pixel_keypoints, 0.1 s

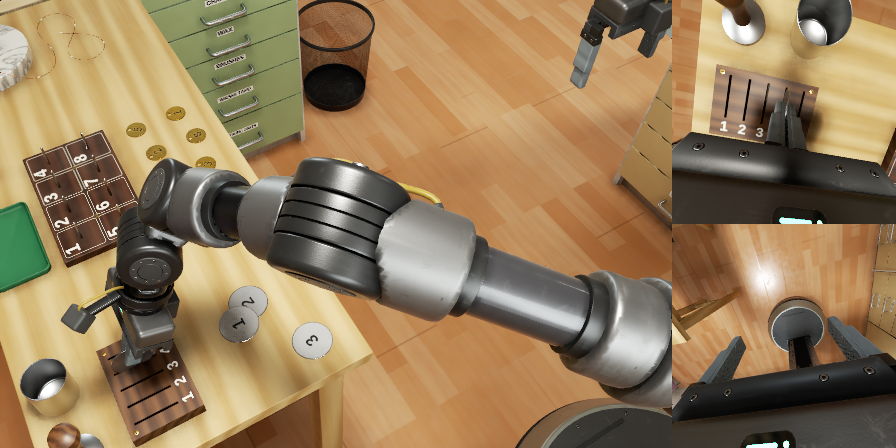R 369 -216 921, 0 59 81, 87 -40 29, 110. L -269 170 913, -29 70 66, -50 -70 52, 1. Camera 889, 0 -59 -81

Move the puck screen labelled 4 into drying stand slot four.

R807143500 L306609501292674508302711496
